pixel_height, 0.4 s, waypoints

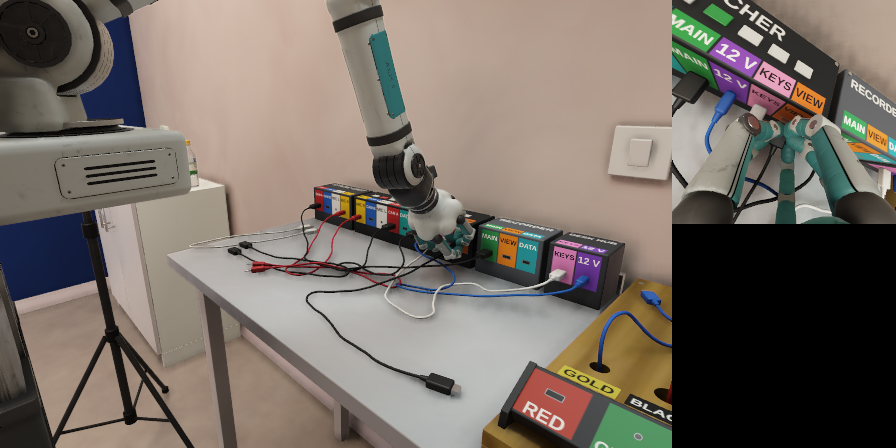R 237 288 788, 54 70 46, 38 29 -88, 11, tips 0 -11 143, 10 -3 142, 5 9 143, -7 18 144, -19 -12 145. Base. Camera 350, -1 29 96, 100 3 0

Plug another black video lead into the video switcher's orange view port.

R456240063500500499489t500510494i486504491m492487490r507482490l518512489 B500500500
